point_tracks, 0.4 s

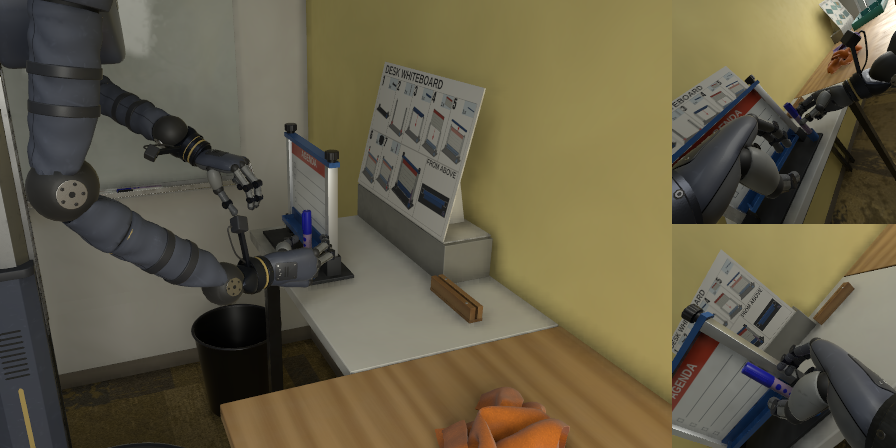R -53 34 1236, 17 -33 93, 98 11 -14, 40, tips 15 19 124, 24 74 126, 7 74 126, -10 41 66, -22 40 59. L -192 -38 1310, 39 91 17, -83 26 49, 36, tips 15 -21 125, 24 -72 125, 6 -72 126, -10 -40 66, -22 -39 60. Camera 571, 0 -93 -36
0: (293.0, 264.9, 1.125)
1: (292.5, 238.8, 1.241)
2: (322.7, 242.4, 1.232)
3: (0.015, 0.019, 0.124)
4: (0.024, 0.074, 0.126)
5: (0.007, 0.074, 0.126)
6: (-0.010, 0.041, 0.066)
7: (-0.022, 0.040, 0.059)
10: (217.3, 150.8, 1.289)
11: (231.5, 208.4, 1.324)
12: (252.1, 201.0, 1.296)
13: (0.015, -0.021, 0.125)
14: (0.024, -0.072, 0.125)
15: (0.006, -0.072, 0.126)
16: (-0.010, -0.040, 0.066)
17: (-0.022, -0.039, 0.060)

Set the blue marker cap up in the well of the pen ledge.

0: (290.2, 268.3, 1.108)
1: (289.8, 241.6, 1.223)
2: (320.7, 245.3, 1.215)
3: (0.015, 0.019, 0.125)
6: (-0.010, 0.040, 0.066)
7: (-0.021, 0.040, 0.059)
10: (217.4, 150.8, 1.289)
11: (231.7, 208.4, 1.323)
12: (252.1, 201.0, 1.296)
16: (-0.010, -0.040, 0.065)
17: (-0.022, -0.040, 0.060)
